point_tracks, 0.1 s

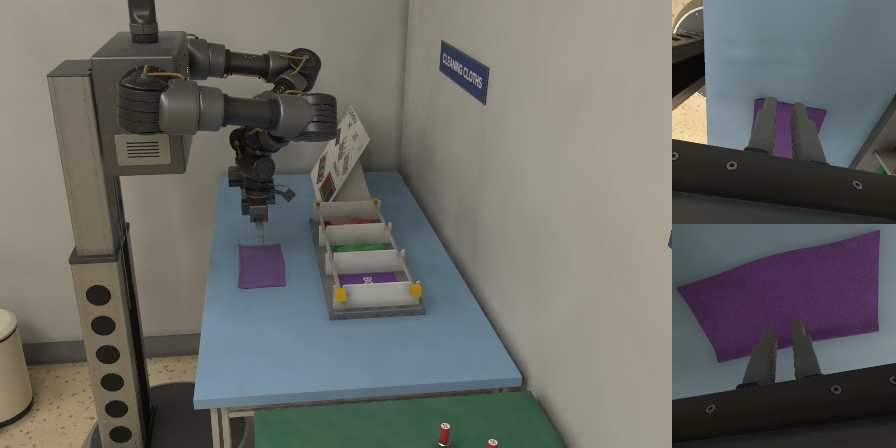R -206 41 1797, -1 91 41, 12 41 -91, 16. L -252 -49 1935, -1 91 41, 99 -4 11, 16. Base. Camera 1662, 1 -91 -41
0: (257.2, 196.9, 1.748)
1: (258.8, 235.1, 1.814)
2: (259.1, 240.8, 1.781)
10: (246.8, 167.2, 1.885)
11: (254.9, 205.8, 1.937)
12: (242.5, 206.3, 1.933)
base: (0.000, 0.000, 0.000)

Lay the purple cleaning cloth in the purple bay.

0: (257.2, 208.5, 1.759)
1: (258.6, 242.9, 1.843)
2: (259.3, 255.3, 1.773)
10: (246.8, 167.2, 1.886)
11: (254.9, 205.8, 1.937)
12: (242.5, 206.3, 1.933)
